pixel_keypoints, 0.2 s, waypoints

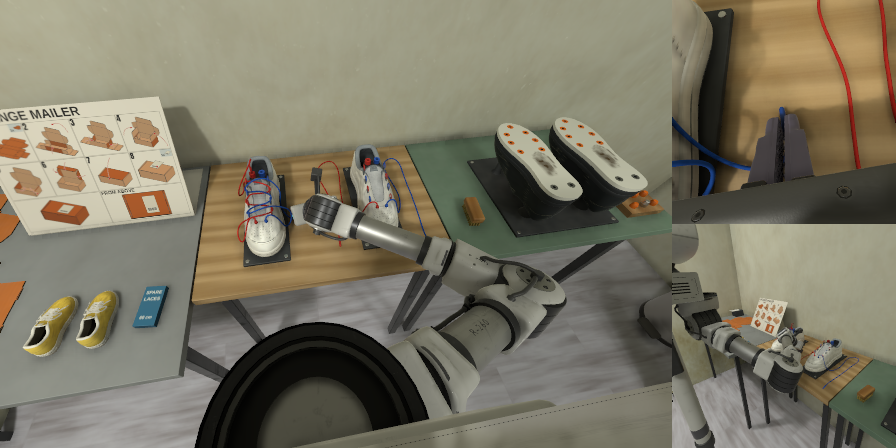R -72 -42 782, -21 -9 97, 95 -26 18, 4. Base. Head -9 54. Camera 619, 0 -60 -80

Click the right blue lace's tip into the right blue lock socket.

R477467488471471494477470491 B500500500
